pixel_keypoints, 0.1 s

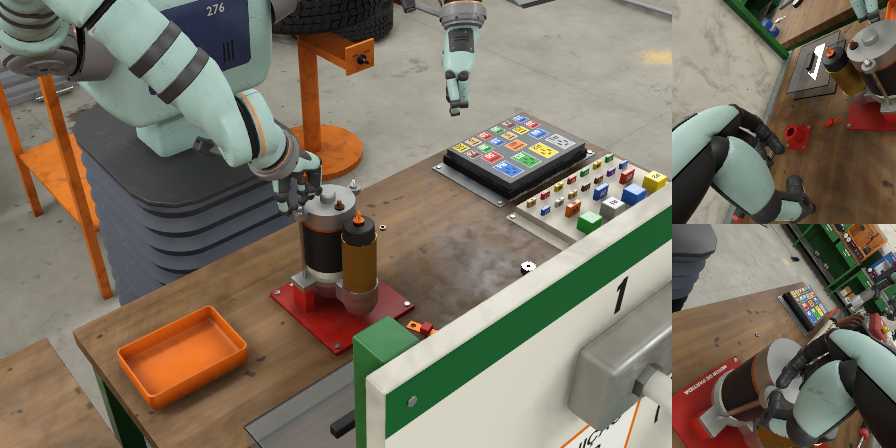R -47 -21 1052, 4 80 60, 64 -49 60, 2, tips 15 27 91, 16 45 92, 6 38 52. L 169 -167 1118, 3 80 60, 3 -60 80, 15, tips 14 -20 91, 14 -59 92, 6 -37 62. Base. Camera 795, -3 -80 -60

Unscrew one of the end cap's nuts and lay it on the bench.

R459365499463484499467473499t500504498i500497499m500500500 L620210500614318501616338498t500500500i500500500m500500499 B500500500
